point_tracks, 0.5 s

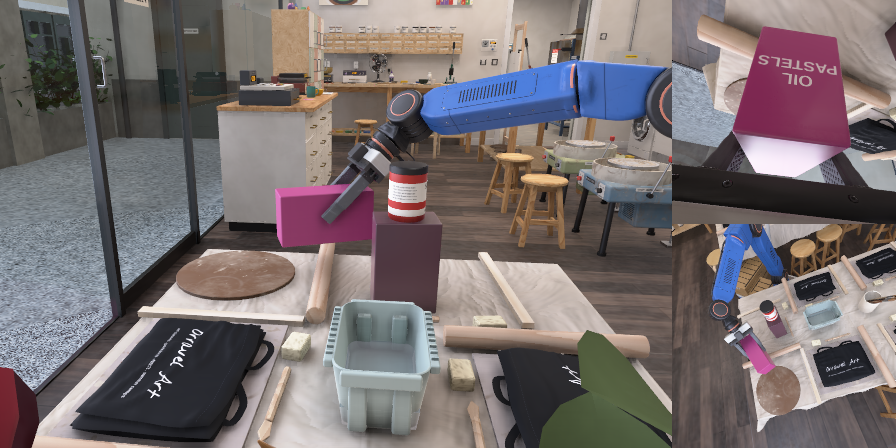R -24 -29 1089, -68 73 6, 24 30 -92, 74. Camera 455, 1 -95 -31
0: (361.6, 168.8, 1.082)
1: (319.1, 204.1, 1.132)
2: (328.8, 215.9, 1.045)

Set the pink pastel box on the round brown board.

0: (305.6, 175.0, 1.089)
1: (264.5, 210.6, 1.130)
2: (272.7, 222.2, 1.051)
